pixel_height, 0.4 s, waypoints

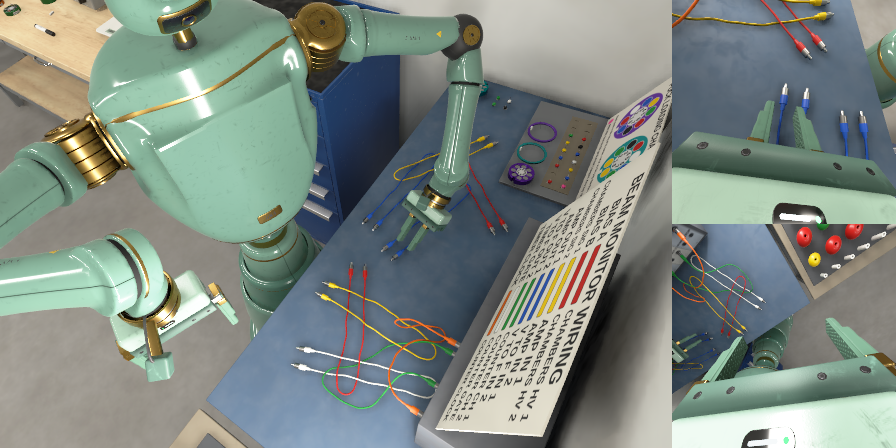R -273 587 216, 0 100 0, -83 0 -55, 110. L 72 959 585, -52 74 -42, -62 1 78, 28. Base. Camera 993, -9 82 56, 99 11 0

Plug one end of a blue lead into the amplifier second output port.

L398251013501496499500 B500500500
